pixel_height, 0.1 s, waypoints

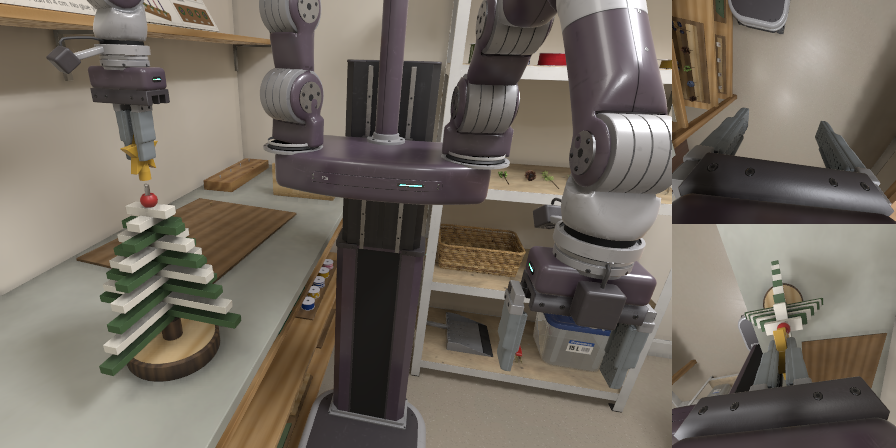R -302 141 602, -1 100 0, -97 -1 26, 12. L 243 292 322, 0 100 0, 98 0 -21, 94. Base. Camera 531, 1 39 92, 100 -2 0

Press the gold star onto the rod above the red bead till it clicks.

R140152387499500500488 L556360239500500500500 B500500500
